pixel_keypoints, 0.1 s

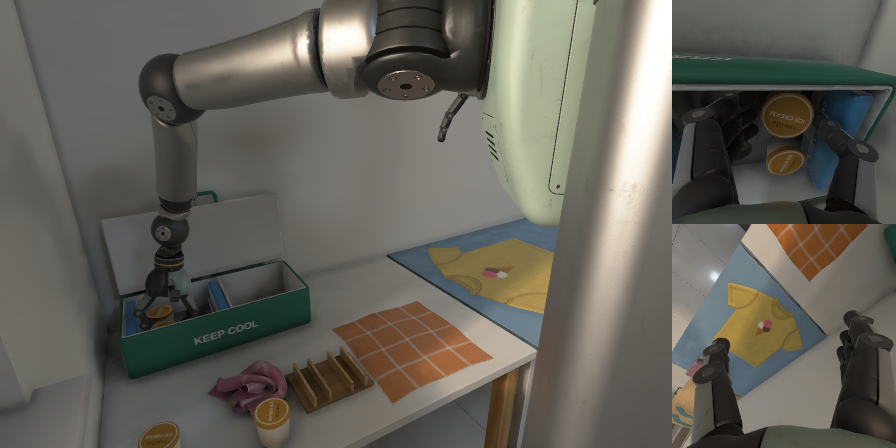R 328 -215 898, 4 94 34, -97 -4 22, 126, tips 0 -75 145, 23 74 147, 0 74 147, -23 74 147. L -389 235 866, -14 96 24, -88 -1 -48, 64, tips 0 42 145, 23 -38 146, 0 -39 147, -23 -39 146. Base. Camera 573, -3 -94 -34

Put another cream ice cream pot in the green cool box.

R640284500668364500604365500 L334574498313649500349644496t500501500i500500500m500500500r500500500 B500500500
